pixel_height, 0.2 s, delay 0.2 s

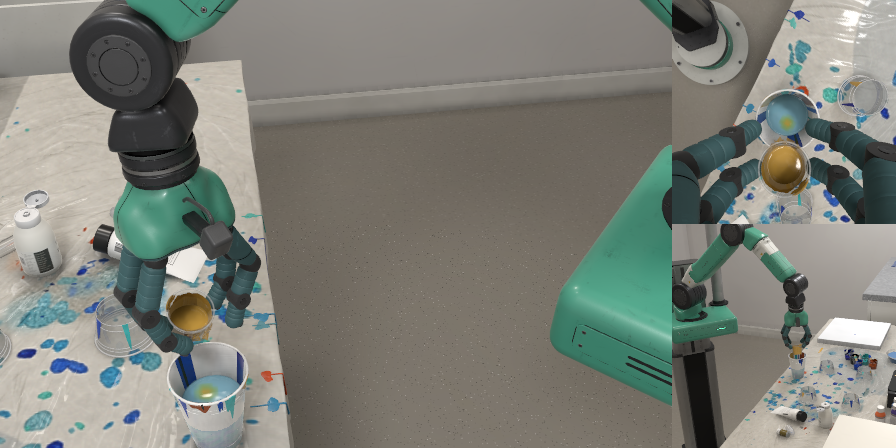R -125 499 478, 9 99 -11, -79 0 -62, 34, tips 18 -25 147, 18 25 147, -18 25 147, -18 -25 147. Camera 658, 0 63 77, 100 0 0

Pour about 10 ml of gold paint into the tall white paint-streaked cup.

R216265169490500492501i500500500m500491497r500508498
